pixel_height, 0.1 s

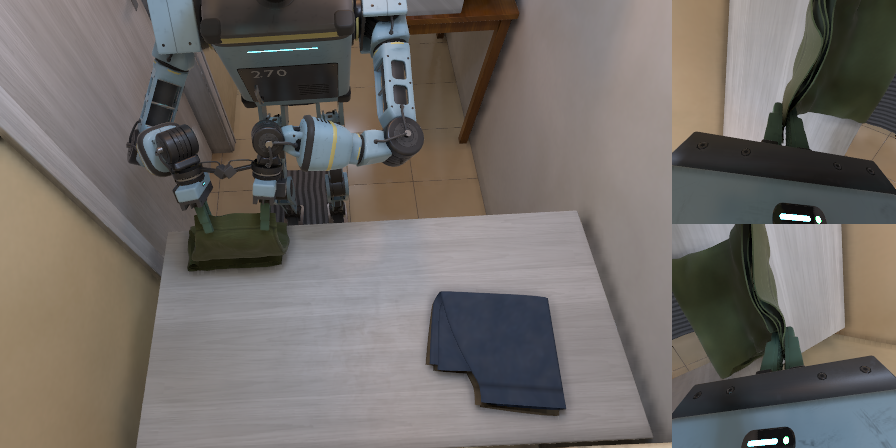R -335 938 488, 18 81 -56, 3 -58 -82, 5. L -199 936 492, -12 80 -59, -4 59 81, 7. Base. Camera 1153, -3 89 46, 100 3 0

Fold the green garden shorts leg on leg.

R206214242490500500495 L263211244490500499501
